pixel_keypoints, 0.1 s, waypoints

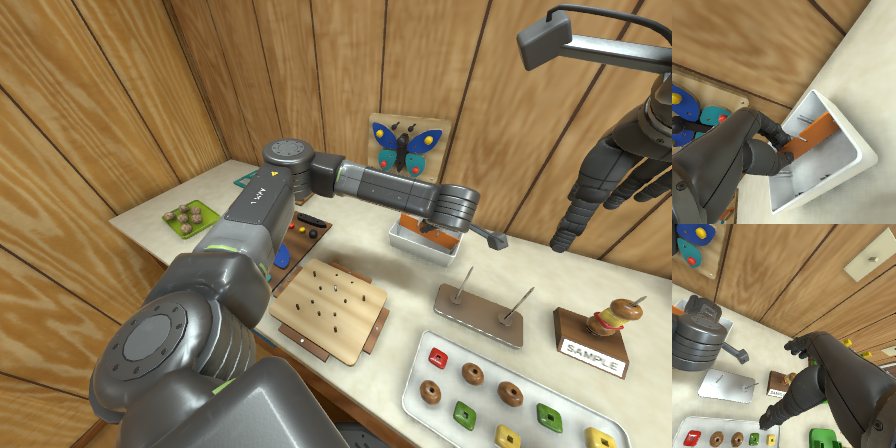R 282 -10 266, 7 75 65, 73 -48 49, 96, tips 15 -12 123, 21 106 124, 4 106 125, -13 107 122, -28 104 102. L 237 9 596, -16 50 85, -56 67 -49, 0, tips 15 -41 124, 23 -54 126, 7 -55 125, -10 -42 56, -22 -42 51. Base. Head 47 38. Camera 477, -7 -75 -66

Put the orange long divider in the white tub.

R825319501723524501744455501 L613466504586509503589501503t502484494i498508497m499506497r500500501l501500500 B500500500 E499500
